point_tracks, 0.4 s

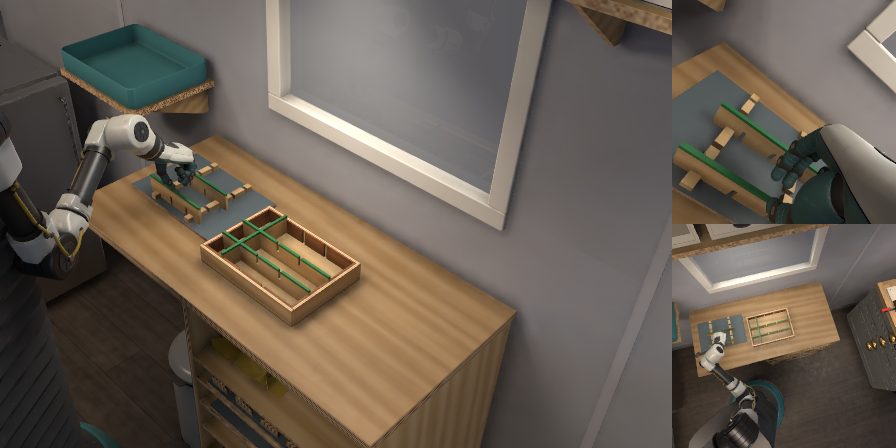R -378 -100 1778, 0 77 64, 70 -46 55, 16, tips 15 31 124, 23 62 125, 6 62 125, -10 40 66, -21 39 60. Base. Camera 1974, 3 -79 -62
0: (169.1, 138.7, 1.701)
1: (170.0, 184.2, 1.768)
2: (182.2, 177.8, 1.788)
3: (0.015, 0.031, 0.124)
4: (0.023, 0.062, 0.125)
5: (0.006, 0.062, 0.125)
6: (-0.010, 0.040, 0.066)
7: (-0.021, 0.039, 0.060)
base: (0.000, 0.000, 0.000)

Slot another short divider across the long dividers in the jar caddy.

0: (170.2, 147.6, 1.716)
1: (171.0, 192.4, 1.783)
2: (183.2, 185.9, 1.803)
